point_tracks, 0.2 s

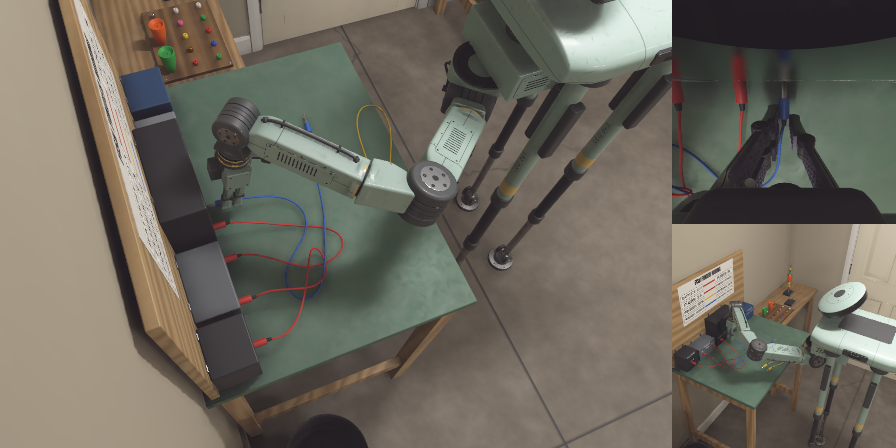R -228 -59 1180, -21 48 85, -37 -84 39, 13. Base. Camera 1105, 6 -44 -90
0: (231.6, 163.2, 1.078)
1: (230.8, 201.8, 1.174)
2: (226.2, 189.2, 1.186)
base: (0.000, 0.000, 0.000)

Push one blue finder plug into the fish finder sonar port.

0: (226.9, 164.5, 1.076)
1: (225.1, 200.8, 1.174)
2: (222.3, 193.1, 1.182)
